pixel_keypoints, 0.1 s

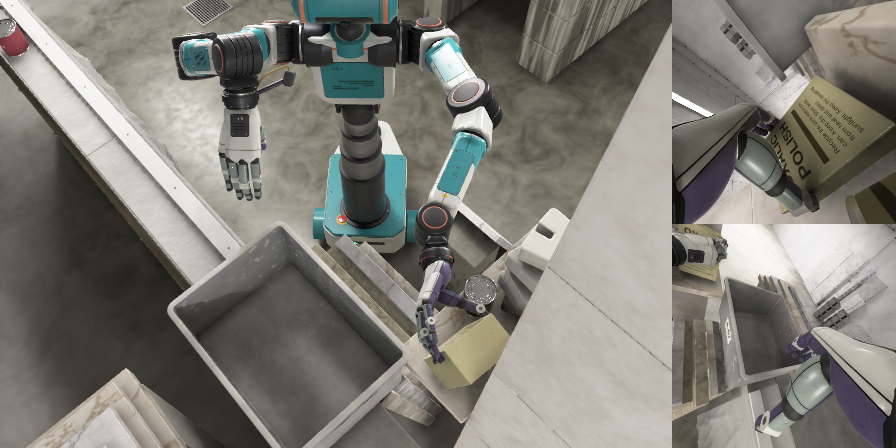R -148 -104 1205, 8 48 87, -7 88 -47, 93, tips 15 -10 122, 21 103 119, 4 105 123, -13 105 119, -28 101 98. L 222 201 1115, 62 67 -42, 78 -57 24, 93, tips 21 15 120, 21 -107 117, 5 -104 123, -12 -109 116, -28 -101 99. Camera 2361, -8 -48 -87

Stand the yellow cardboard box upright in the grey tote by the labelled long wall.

R411360500426381500419455500 L580596499647640499602695500t492460502i500528506m499519501r500499500l500502501
